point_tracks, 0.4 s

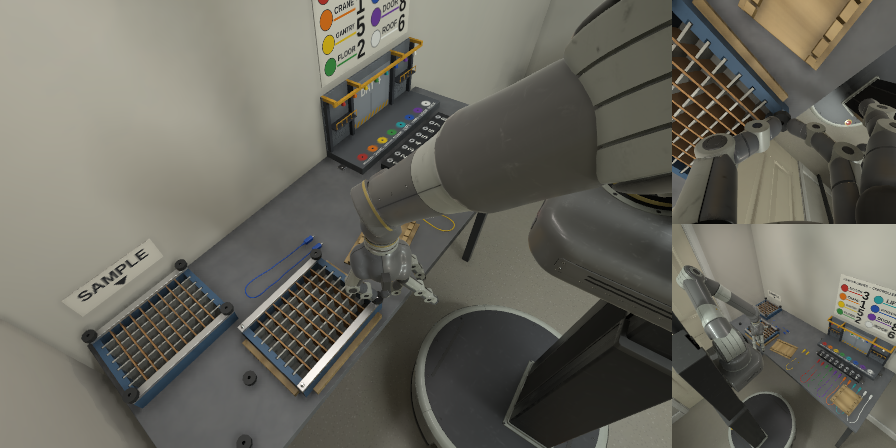R 91 145 760, 7 64 77, 99 -12 1, 6, tips 0 -15 173, 30 98 175, 0 14 175, -30 109 170. Base. Camera 1556, -7 -64 -77
0: (379.2, 259.5, 0.668)
1: (371.8, 291.9, 0.759)
2: (383.8, 290.5, 0.760)
3: (0.000, -0.015, 0.173)
4: (0.030, 0.098, 0.175)
5: (0.000, 0.014, 0.175)
6: (-0.030, 0.109, 0.170)
base: (0.000, 0.000, 0.000)

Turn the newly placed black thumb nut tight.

0: (378.5, 261.5, 0.671)
1: (370.2, 293.6, 0.763)
2: (384.3, 292.0, 0.763)
3: (0.000, -0.023, 0.175)
4: (0.030, 0.114, 0.165)
5: (0.000, 0.019, 0.176)
6: (-0.030, 0.120, 0.162)
